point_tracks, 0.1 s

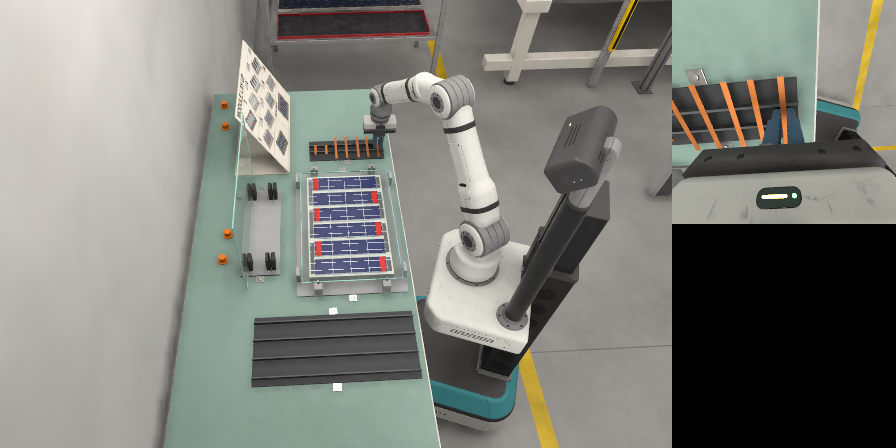R 151 -289 1865, 0 61 80, 100 -4 3, 8. Base. Camera 1322, 0 -61 -79
0: (378.9, 117.9, 1.769)
1: (372.8, 143.4, 1.864)
2: (380.3, 143.2, 1.865)
base: (0.000, 0.000, 0.000)

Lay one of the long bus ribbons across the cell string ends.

0: (379.2, 117.9, 1.770)
1: (373.4, 143.4, 1.865)
2: (380.2, 143.2, 1.866)
